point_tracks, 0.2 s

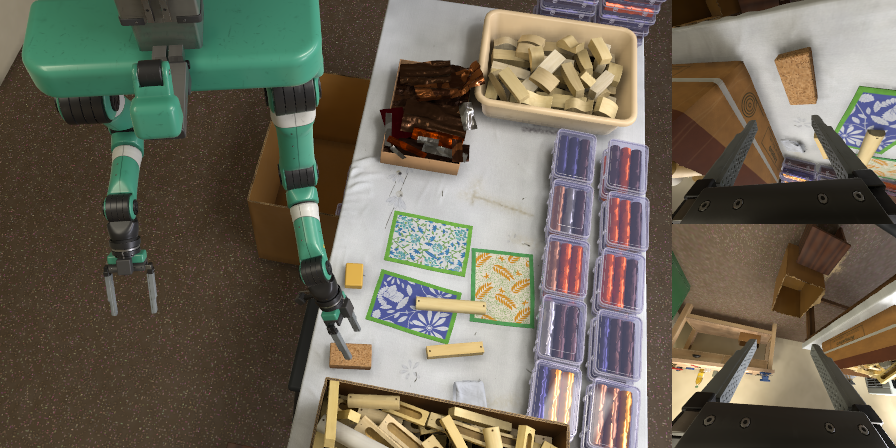R -470 197 1672, 5 96 28, 100 -6 4, 80. L 39 292 1796, 36 75 55, 26 -65 71, 80. Base. Camera 1845, 0 -48 -88
0: (126.5, 259.1, 1.638)
1: (111.4, 309.2, 1.670)
2: (154.8, 306.4, 1.673)
10: (333.5, 306.8, 1.730)
11: (355.6, 324.8, 1.832)
12: (345.8, 355.4, 1.760)
base: (0.000, 0.000, 0.000)

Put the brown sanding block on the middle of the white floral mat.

0: (129.0, 263.5, 1.658)
1: (114.1, 312.9, 1.690)
2: (156.9, 310.1, 1.694)
10: (333.5, 310.3, 1.750)
11: (355.4, 328.0, 1.852)
12: (345.6, 358.4, 1.780)
